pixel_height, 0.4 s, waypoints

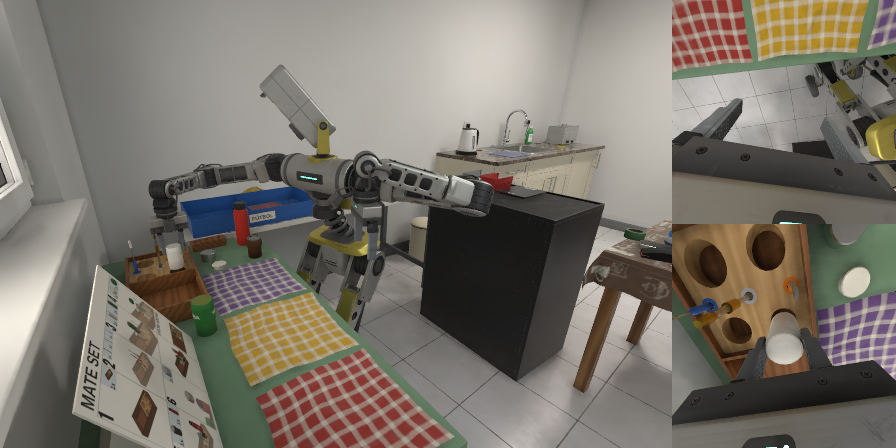R -557 468 1013, 0 100 0, 85 0 52, 46. L 72 350 776, 0 100 -1, -21 1 98, 110. Base. Camera 592, 0 35 94, 100 1 0

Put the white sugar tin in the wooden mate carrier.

R173250118500500500497 L364244242
